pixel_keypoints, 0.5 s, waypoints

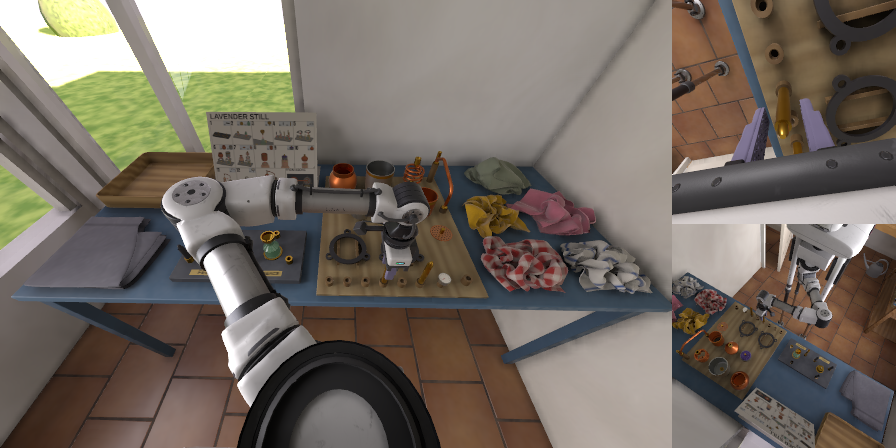R 136 114 590, 0 68 73, 2 -73 68, 36. Base. Camera 608, 0 -68 -74

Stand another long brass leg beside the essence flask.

R560520500551569521550559480 B500500500
